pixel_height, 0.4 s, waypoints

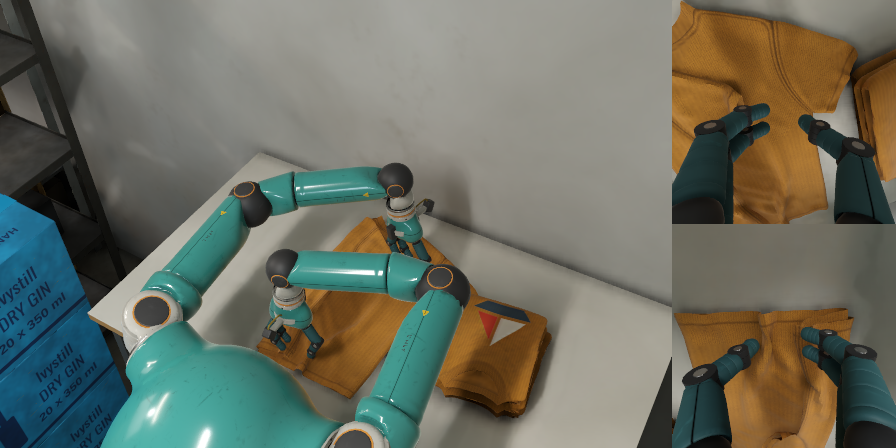R -144 1277 959, 0 100 -1, -87 0 50, 47, tips 0 -37 146, 12 26 147, -12 28 147. L 108 1241 1149, 16 99 -4, 59 -13 -80, 31, tips 0 25 145, 12 -23 146, -12 -23 146. Camera 1327, -3 70 72, 100 5 0

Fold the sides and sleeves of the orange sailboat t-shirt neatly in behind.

R305346065500499500484t500511500i500498500m500496500 L428258100506496498501t500501500i500498500m500500500
